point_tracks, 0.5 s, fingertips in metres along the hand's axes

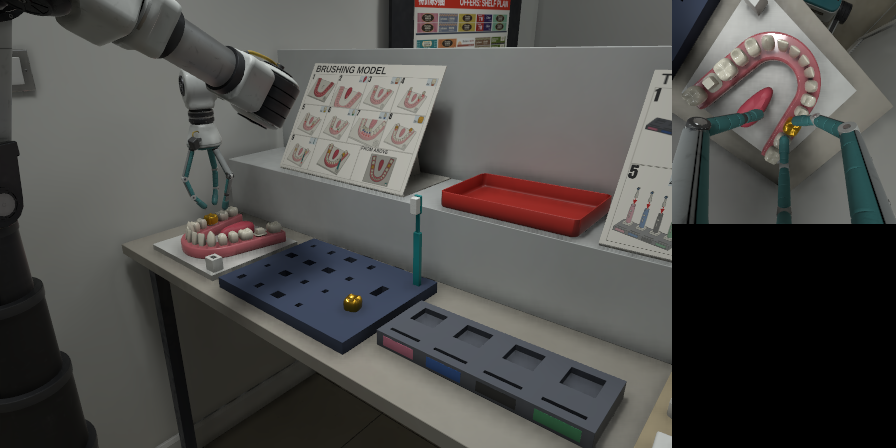R -314 -54 1246, 3 93 36, -85 -17 50, 41, tips 0 -41 200, 17 10 200, -17 10 199. Base. Camera 466, -3 -93 -36
0: (205.4, 155.6, 1.202)
1: (220.2, 203.7, 1.231)
2: (202.8, 200.2, 1.261)
3 thumb: (0.000, -0.041, 0.200)
4 index: (0.017, 0.010, 0.200)
5 middle: (-0.017, 0.010, 0.199)
base: (0.000, 0.000, 0.000)

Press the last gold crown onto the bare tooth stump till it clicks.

0: (239.2, 164.9, 1.085)
1: (254.5, 217.9, 1.112)
2: (234.5, 213.9, 1.142)
